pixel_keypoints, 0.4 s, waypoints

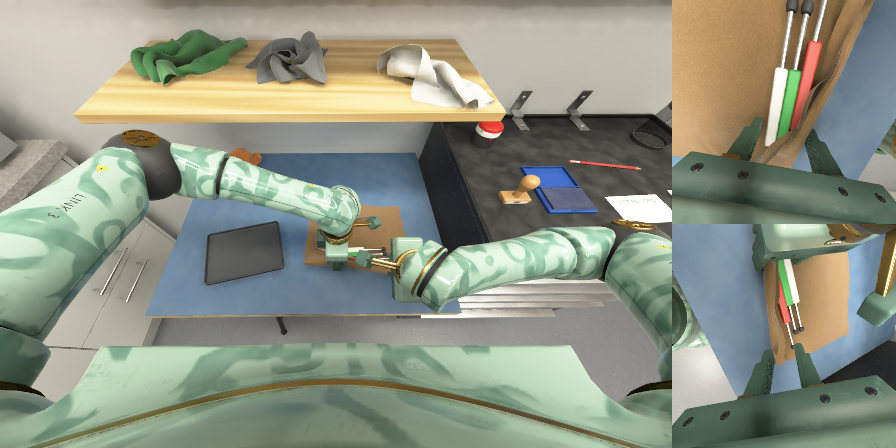R 128 93 503, -1 12 99, 0 -99 12, 29. L 2 83 592, 0 53 85, 0 85 -53, 58. Base. Head 0 58. Camera 1382, 0 -53 -85

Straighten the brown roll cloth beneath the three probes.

L496500446497557456497519453 B500500500
